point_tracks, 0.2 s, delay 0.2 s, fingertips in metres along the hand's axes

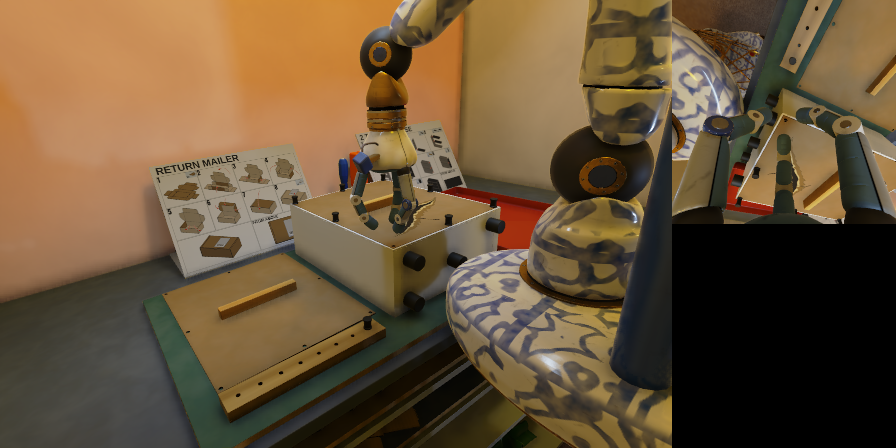R 87 -6 619, 6 93 35, -51 -27 82, 32, tips 0 -24 147, 21 12 146, -21 12 147. Base. Camera 434, -7 -93 -35
0: (386.1, 146.9, 0.577)
1: (397.4, 223.7, 0.598)
2: (377.7, 215.3, 0.641)
3 thumb: (0.000, -0.024, 0.147)
4 index: (0.021, 0.012, 0.146)
5 middle: (-0.021, 0.012, 0.147)
base: (0.000, 0.000, 0.000)

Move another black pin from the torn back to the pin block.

0: (432.1, 135.7, 0.644)
1: (431.3, 206.3, 0.662)
2: (430.3, 197.6, 0.710)
4 index: (0.020, 0.012, 0.146)
